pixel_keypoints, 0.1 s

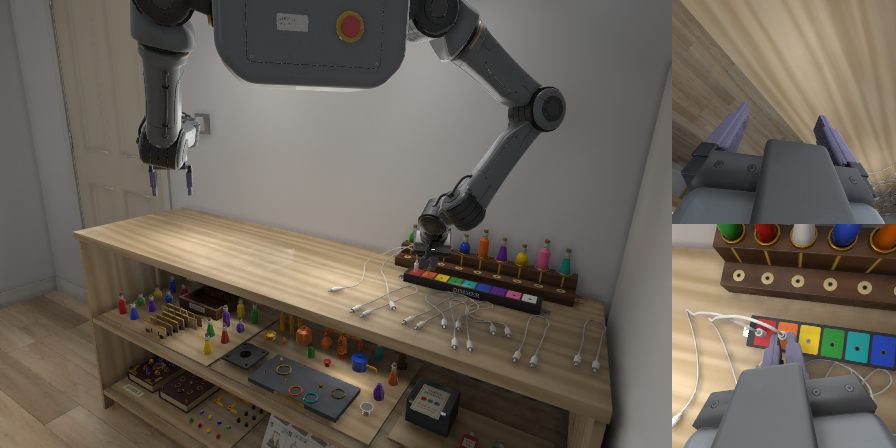R 262 112 1129, 11 63 77, 97 9 -21, 10. L -519 -104 1285, -3 96 28, 98 -3 21, 94. Base. Camera 479, 3 -96 -28

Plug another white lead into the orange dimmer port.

R595525501587561500596563502 L334393500 B500500500
